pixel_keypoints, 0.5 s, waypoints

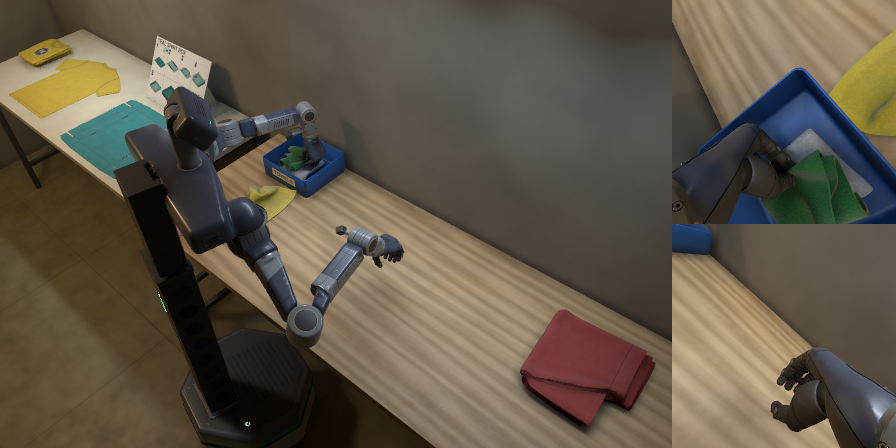R 150 115 1837, 9 69 72, 60 -61 51, 23, tips 15 28 124, 21 66 125, 4 66 126, -13 66 122, -27 68 110. L -120 -248 2345, -35 36 87, -65 -76 6, 4, tips 14 -33 126, 22 -50 126, 5 -52 126, -12 -48 122, -28 -49 109. Base. Camera 2305, -6 -72 -69

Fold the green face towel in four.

R545515500541560499551545501t500499500i500500500m500500500r500500500l500500500 L482391499472410499473413499t505462483i496520490m499510495r500500500l500500500 B500500500
